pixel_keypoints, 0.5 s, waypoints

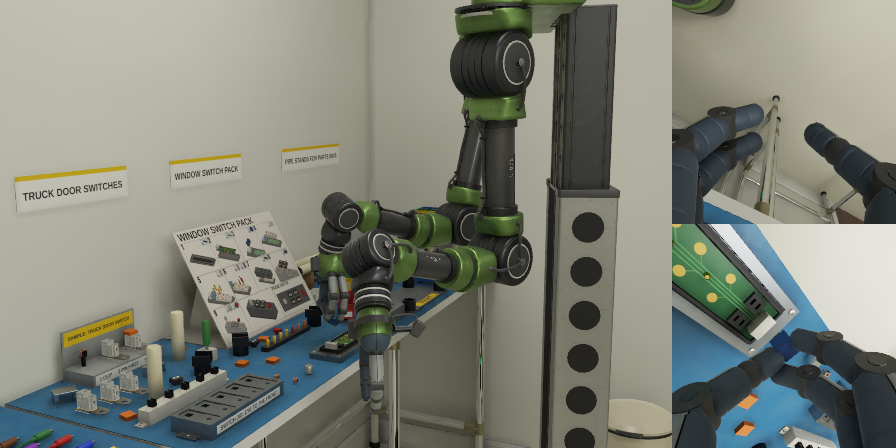R -8 207 1648, 5 96 -29, 46 -28 -85, 0, tips 0 -9 143, 12 13 147, -12 -4 141. L 63 285 1216, 1 99 16, 5 16 -99, 29, tips 0 24 145, 12 -23 146, -12 -23 146. Base. Camera 545, -1 -99 -16

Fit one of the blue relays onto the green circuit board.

R495579508496658507501656508t500518491i500470483m500490494 L537651500t500500500i500500500m500500500 B500500500
